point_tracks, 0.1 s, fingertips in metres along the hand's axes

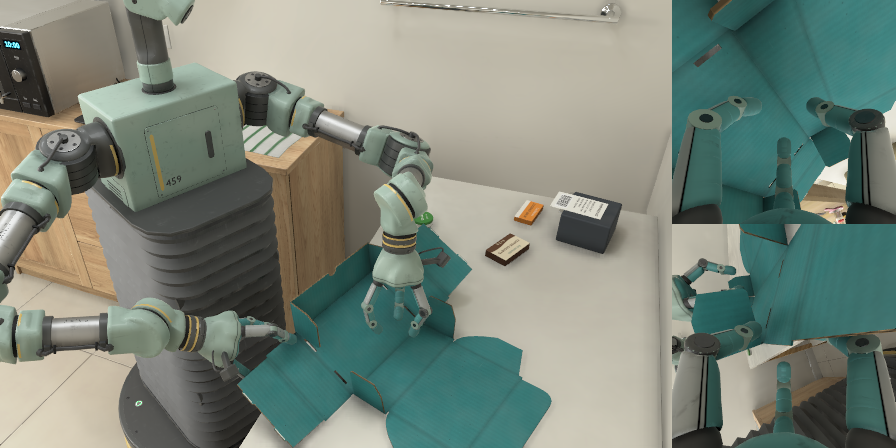R -103 220 1084, 84 23 49, -53 50 69, 56, tips 0 -36 147, 31 18 146, -31 18 146. L 112 183 1115, 1 94 34, 76 22 -61, 56, tips 0 36 147, 31 -18 146, -31 -18 147. Base. Camera 848, -3 -83 -56
0: (215.2, 336.4, 1.026)
1: (288.0, 337.6, 1.058)
2: (268.5, 352.8, 1.110)
3 thumb: (0.000, -0.036, 0.147)
4 index: (0.031, 0.018, 0.146)
5 middle: (-0.031, 0.018, 0.146)
10: (397.6, 262.4, 1.074)
11: (412.8, 328.6, 1.092)
12: (379.1, 315.4, 1.139)
13 thumb: (0.000, 0.036, 0.147)
14 index: (0.031, -0.018, 0.146)
15 middle: (-0.031, -0.018, 0.147)
base: (0.000, 0.000, 0.000)

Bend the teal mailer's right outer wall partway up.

0: (215.2, 336.4, 1.026)
1: (287.9, 337.7, 1.058)
2: (268.5, 352.9, 1.110)
3 thumb: (0.000, -0.035, 0.147)
4 index: (0.030, 0.019, 0.146)
10: (388.6, 255.1, 1.099)
11: (404.2, 314.1, 1.141)
12: (371.4, 299.2, 1.182)
14 index: (0.031, -0.018, 0.147)
15 middle: (-0.032, -0.018, 0.147)
